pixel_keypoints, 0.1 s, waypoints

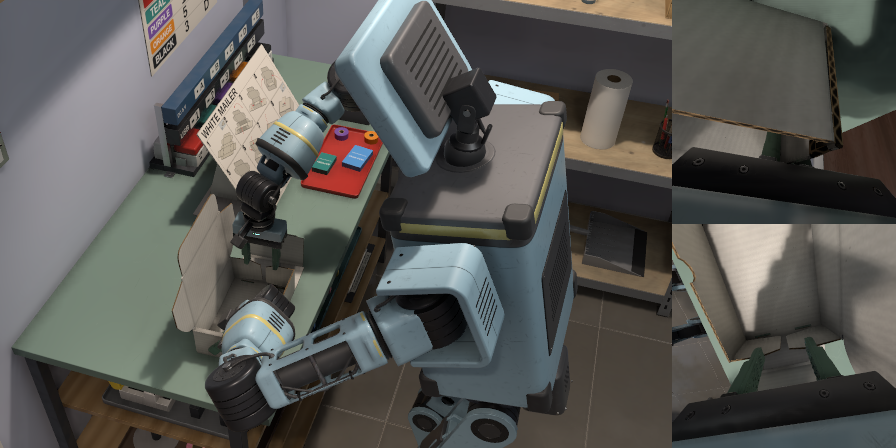R -169 84 1915, -2 73 68, -97 -19 17, 57. L -254 260 1795, -61 45 65, -26 65 -71, 9. Base. Camera 1447, 1 -73 -68

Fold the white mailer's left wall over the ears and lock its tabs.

R423504508443565507408555508 L410658506378696508382683505 B500500500
